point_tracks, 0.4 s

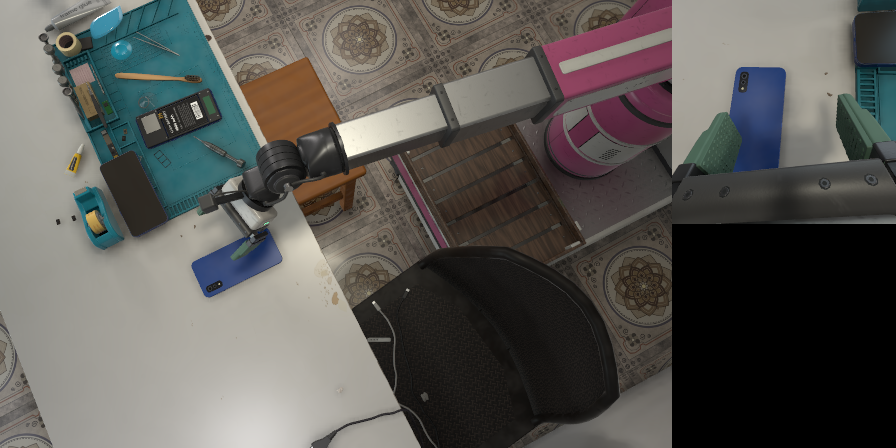R -204 11 1052, -62 58 53, -62 -78 13, 94. Camera 1866, 0 -19 -98
0: (259.3, 189.1, 0.988)
1: (242.1, 253.5, 1.044)
2: (205.3, 205.1, 1.059)

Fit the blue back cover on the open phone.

0: (269.4, 216.6, 1.001)
1: (255.5, 279.4, 1.059)
2: (217.0, 233.2, 1.074)
